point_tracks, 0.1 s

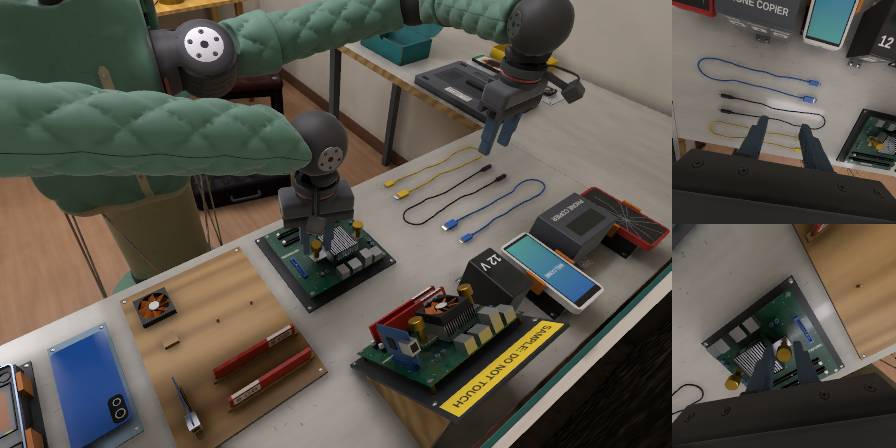R -34 36 695, -3 70 71, -97 16 -20, 27. L 293 -150 738, -4 70 71, -81 40 -43, 44. Camera 583, 3 -70 -71
0: (315.3, 191.2, 0.609)
1: (328.4, 241.4, 0.699)
2: (302.3, 245.8, 0.690)
10: (517.3, 80.0, 0.653)
11: (482.6, 147.4, 0.725)
12: (504.7, 136.8, 0.752)

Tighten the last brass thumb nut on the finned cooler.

0: (315.3, 191.0, 0.610)
1: (325.6, 237.0, 0.707)
2: (305.0, 249.9, 0.684)
10: (517.3, 80.1, 0.653)
11: (482.5, 147.5, 0.725)
12: (504.7, 136.8, 0.752)
